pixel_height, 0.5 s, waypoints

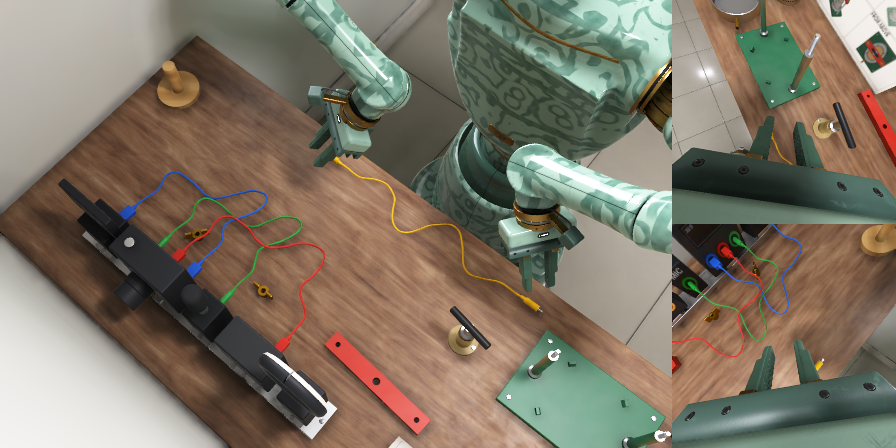R -77 1131 616, -56 82 -13, -22 1 98, 28. L 290 1115 361, 14 82 -56, -97 1 -22, 28. Base. Camera 1268, -4 92 39, 100 4 0

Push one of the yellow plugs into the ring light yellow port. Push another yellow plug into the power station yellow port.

R330139134500537500500 L536283124500475500500 B500500500
